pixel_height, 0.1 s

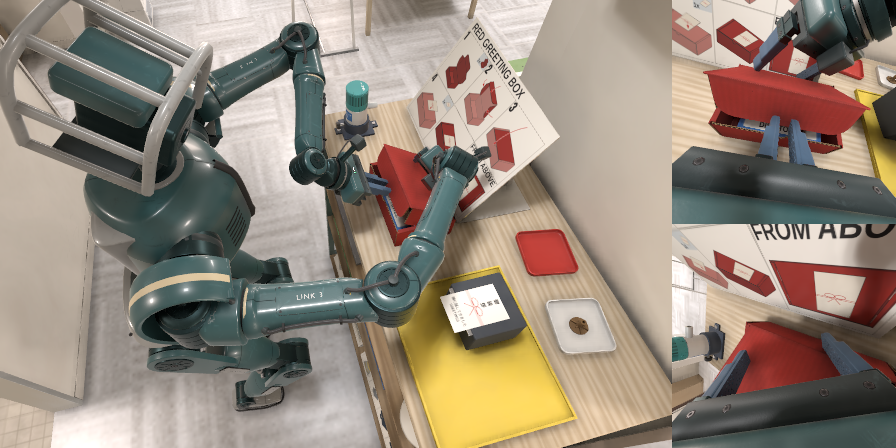R 216 795 642, -2 83 55, 61 44 -65, 100. L 94 776 597, 78 59 20, 24 1 -97, 14. Base. Camera 878, -2 84 54, 100 2 0

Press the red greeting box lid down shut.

R430178074499500501500 L383187098501500498500 B500500500
